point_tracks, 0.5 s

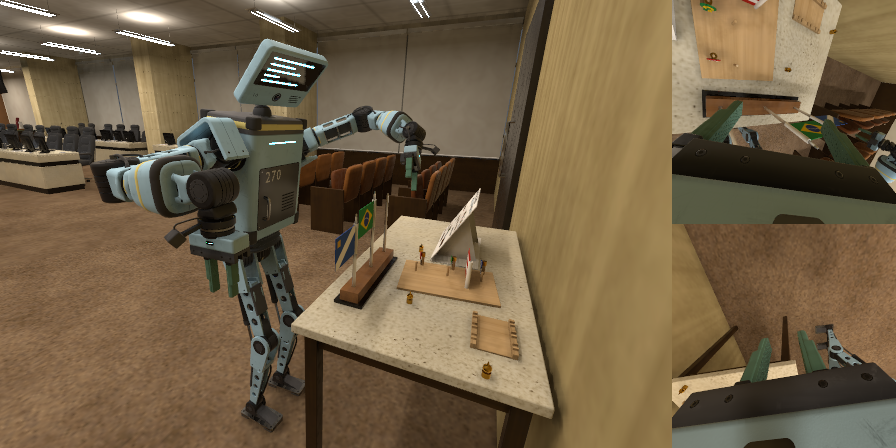R -231 131 652, -2 95 30, -92 -13 37, 38. L 284 -160 1191, -12 95 -28, -37 -30 -88, 110. Base. Camera 568, 2 -95 -31
0: (217.3, 231.7, 0.616)
1: (234.2, 289.8, 0.641)
2: (212.1, 283.9, 0.663)
10: (412.1, 151.9, 1.224)
11: (407.5, 172.8, 1.134)
12: (413.1, 187.3, 1.248)
base: (0.000, 0.000, 0.000)

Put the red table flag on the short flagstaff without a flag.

0: (217.3, 232.1, 0.616)
1: (234.1, 290.1, 0.641)
2: (212.0, 284.2, 0.663)
10: (428.4, 160.4, 1.241)
11: (415.1, 188.4, 1.203)
12: (435.6, 193.2, 1.272)
